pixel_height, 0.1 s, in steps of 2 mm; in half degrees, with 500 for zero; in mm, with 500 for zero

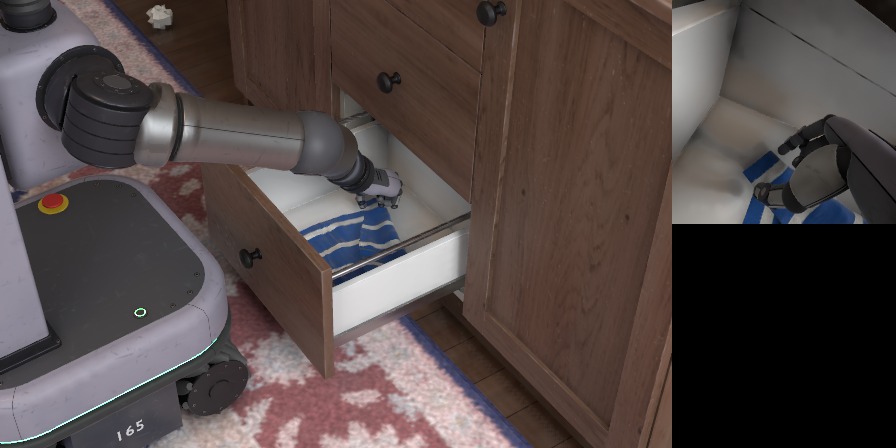R 51 1278 1496, -10 95 29, 98 3 21, 24, tips 13 14 104, 12 65 106, 6 37 62, -9 34 55. Camera 1402, -1 66 75, 100 2 0

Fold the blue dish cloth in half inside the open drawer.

R377204058500500500501t500500500i500500500m500499499r500500500
